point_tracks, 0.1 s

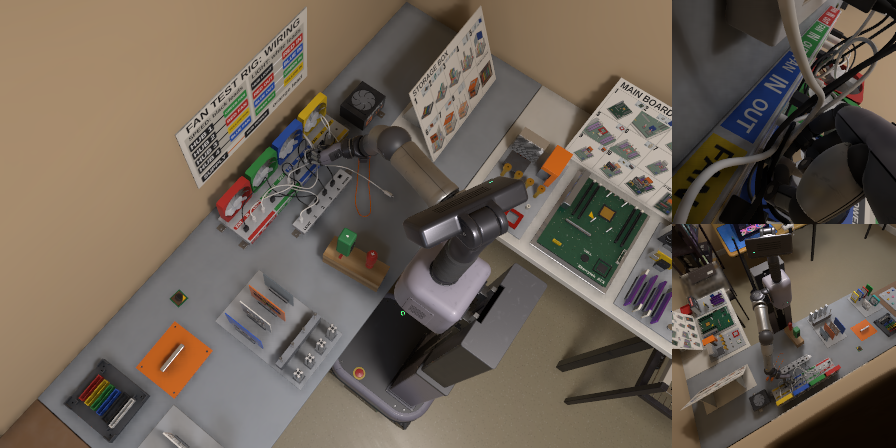R -78 -236 1804, -71 -38 59, -65 68 -34, 0, tips 12 33 90, 15 51 92, 5 37 55, -8 36 49. Base. Camera 2443, 5 -36 -93
0: (337.4, 161.7, 1.733)
1: (313.0, 148.1, 1.807)
2: (309.0, 152.1, 1.800)
3: (0.012, 0.033, 0.090)
4: (0.015, 0.051, 0.092)
5: (0.005, 0.037, 0.055)
6: (-0.008, 0.036, 0.049)
base: (0.000, 0.000, 0.000)

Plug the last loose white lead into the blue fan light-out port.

0: (337.1, 160.6, 1.729)
1: (313.9, 147.3, 1.808)
2: (308.2, 152.8, 1.798)
3: (0.015, 0.024, 0.091)
4: (0.015, 0.054, 0.092)
5: (0.005, 0.037, 0.060)
6: (-0.008, 0.035, 0.054)
